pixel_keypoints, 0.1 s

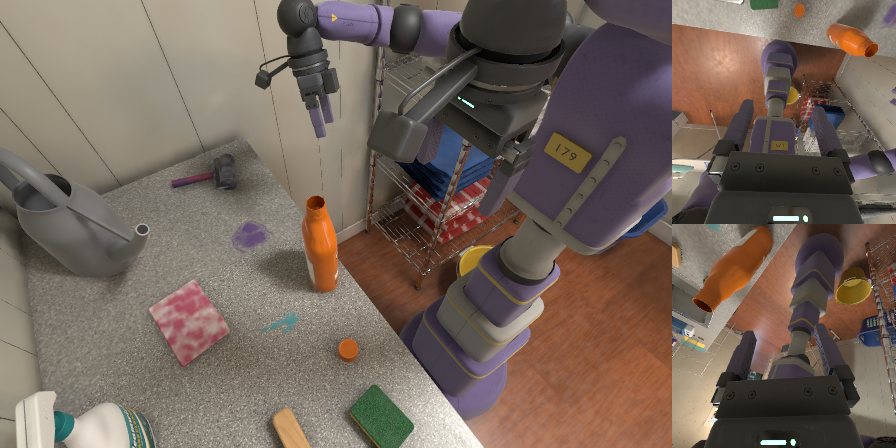R -22 -189 669, 23 82 53, 16 -57 81, 68. L 111 -45 322, 3 60 80, -55 -66 51, 68. Camera 711, -2 -60 -80

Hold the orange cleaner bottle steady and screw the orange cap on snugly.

R463287438479405458487370457 L667225499588385499658471499
